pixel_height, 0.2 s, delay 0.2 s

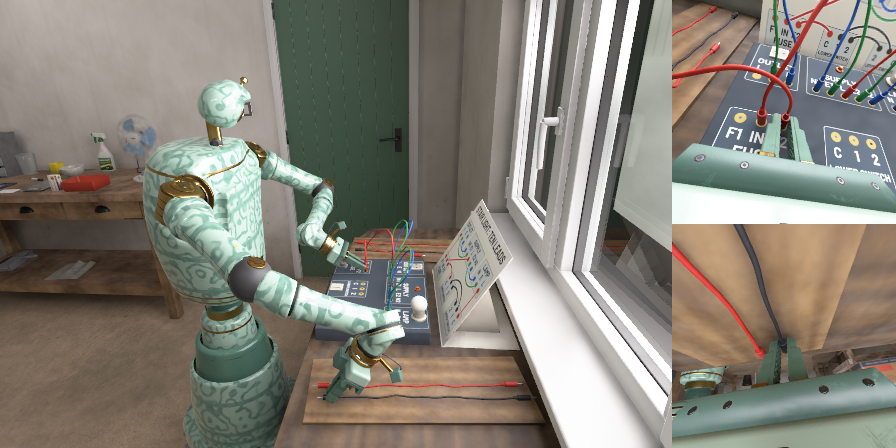R -55 691 707, -57 82 1, -1 1 -100, 11. L 46 651 1233, 82 55 -13, -16 0 -99, 11. Base. Camera 717, -2 37 93, 100 7 0

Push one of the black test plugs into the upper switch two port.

R317365104500500497489 L362265066500500503510 B500500500
